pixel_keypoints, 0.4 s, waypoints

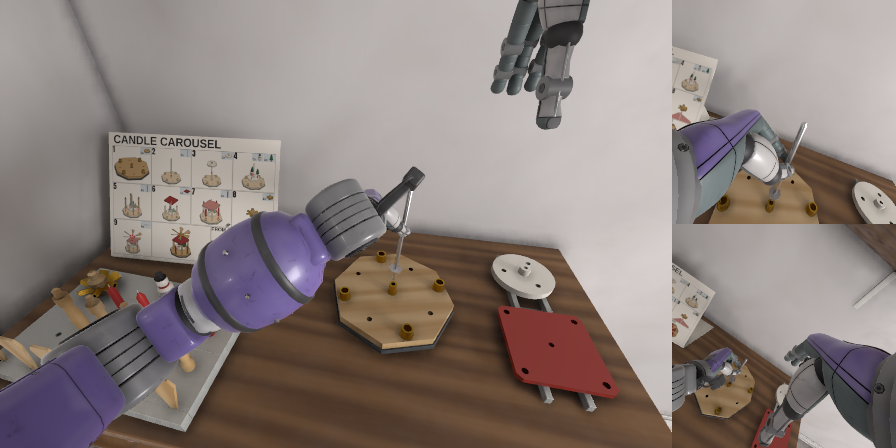R 173 -119 277, 0 81 59, 16 -58 80, 96, tips 15 -12 123, 21 106 124, 4 106 125, -13 107 122. L 112 6 523, 67 40 62, 37 55 -75, 0, tips 15 -37 124, 16 -55 125, 6 -45 63, -10 -42 57. Base. Head 9 36. Camera 1312, 0 -81 -59

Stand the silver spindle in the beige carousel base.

R748092500t500500500r500500500 L520460507566511505560502505t500491497i501508497m500500500r500500500 B500500500
